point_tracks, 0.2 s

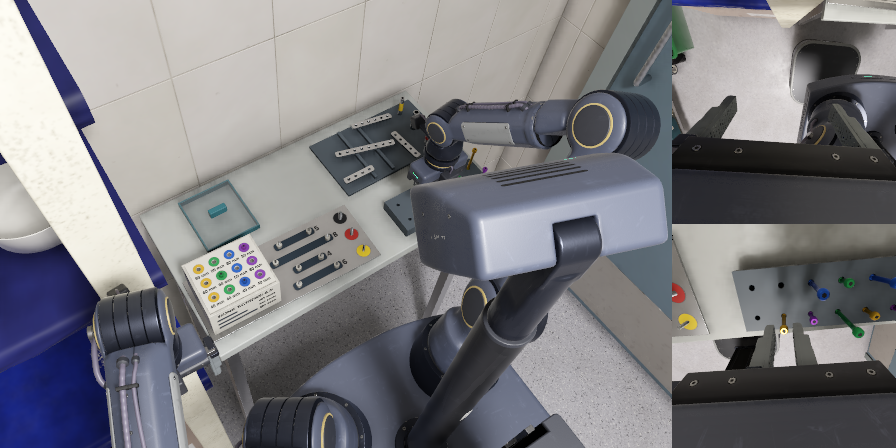R 197 -61 1237, -4 54 84, 84 -44 32, 20. L -226 229 819, -4 54 84, 85 -42 31, 110. Base. Camera 1944, 4 -54 -84
0: (438.9, 158.3, 1.136)
1: (420.8, 198.2, 1.230)
2: (435.7, 190.2, 1.243)
10: (155.2, 355.9, 0.719)
11: (216.5, 363.3, 0.839)
12: (129.3, 410.0, 0.799)
base: (0.000, 0.000, 0.000)

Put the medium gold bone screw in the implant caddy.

0: (438.2, 159.7, 1.140)
1: (420.2, 199.3, 1.234)
2: (435.1, 191.3, 1.247)
10: (155.2, 356.1, 0.718)
11: (216.4, 363.4, 0.839)
12: (129.2, 410.1, 0.799)
